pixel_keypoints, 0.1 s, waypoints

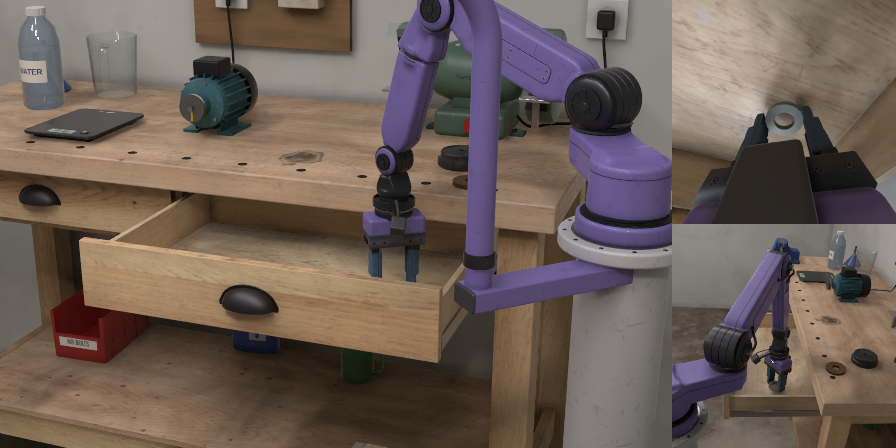R 96 99 1798, 1 94 33, 98 -8 19, 50. Camera 1436, -1 -94 -33

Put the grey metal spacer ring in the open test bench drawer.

R556498502539600503573596502
